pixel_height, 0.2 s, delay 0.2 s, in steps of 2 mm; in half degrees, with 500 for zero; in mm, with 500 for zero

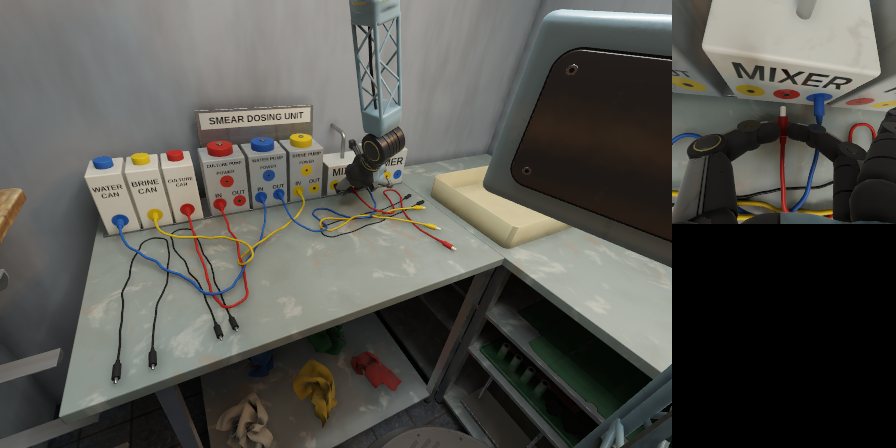R 91 487 923, -17 79 59, 89 -14 44, 7, tips 0 -17 158, 30 127 155, 0 13 162, -30 126 156. Camera 1332, 4 56 83, 100 -7 0

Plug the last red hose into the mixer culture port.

R347198410499482502493t500513492i500500500m500480488r500500500
